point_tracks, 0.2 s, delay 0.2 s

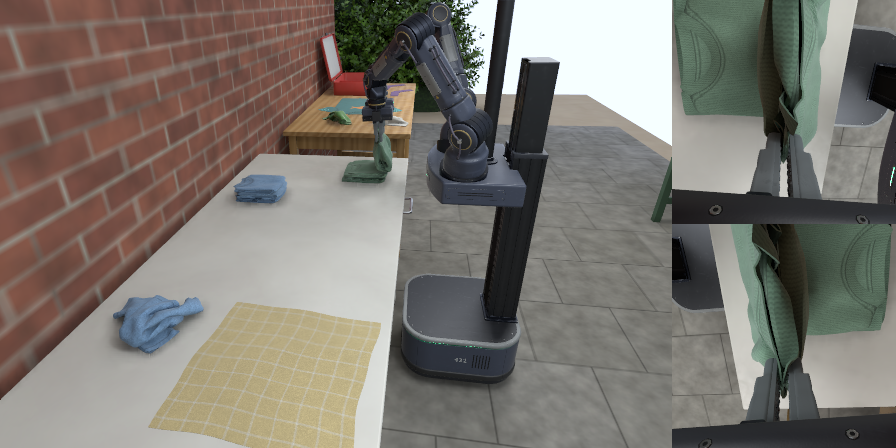R 185 -387 1787, 10 89 44, -98 1 20, 7. L 165 -329 1676, 10 89 44, 98 -1 -20, 6. Base. Camera 1457, -3 -89 -46
0: (378.4, 99.0, 1.734)
1: (383.3, 128.5, 1.785)
2: (376.7, 128.9, 1.790)
10: (376.1, 106.0, 1.623)
11: (381.2, 137.3, 1.674)
12: (374.6, 137.6, 1.679)
base: (0.000, 0.000, 0.000)

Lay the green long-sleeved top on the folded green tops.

0: (367.7, 102.1, 1.746)
1: (376.6, 130.5, 1.792)
2: (370.8, 131.6, 1.799)
10: (364.4, 109.2, 1.635)
11: (373.6, 139.4, 1.681)
12: (368.4, 140.4, 1.687)
